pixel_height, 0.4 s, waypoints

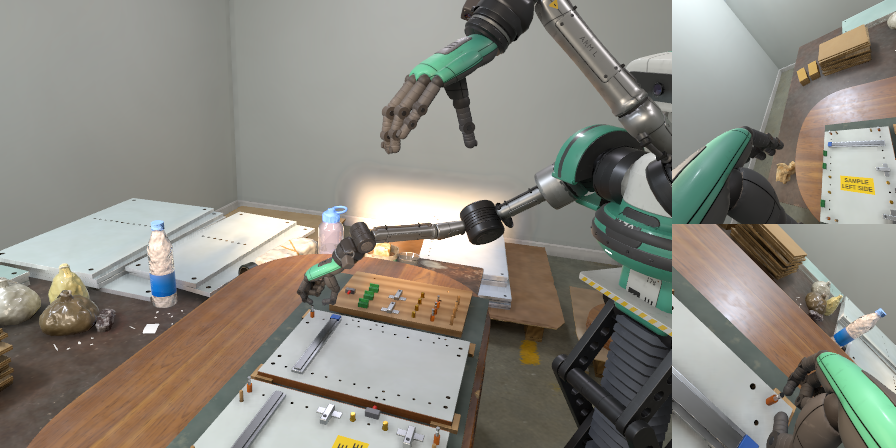R -32 640 1176, -1 100 0, -98 -1 18, 11, tips 18 29 106, 17 67 112, 7 44 74, -10 40 66, -21 39 59. L 128 116 672, 0 100 0, 97 0 24, 96, tips 15 12 123, 21 -106 124, 4 -106 125, -13 -107 122, -28 -104 102. Base. Camera 884, 1 33 94, 100 -2 0

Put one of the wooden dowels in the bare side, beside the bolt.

R328296263500491499498t500501500i500497496m500500500r500500499l500500500 L429140768 B500500500
